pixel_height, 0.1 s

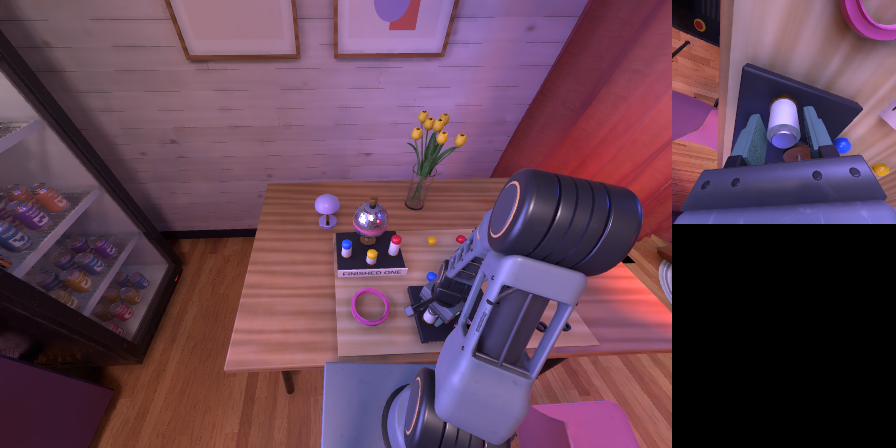R 279 693 303, 0 100 0, -54 0 84, 47. Base. Camera 776, 0 73 68, 100 0 0

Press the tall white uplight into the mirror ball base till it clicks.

R434310093 B500500500
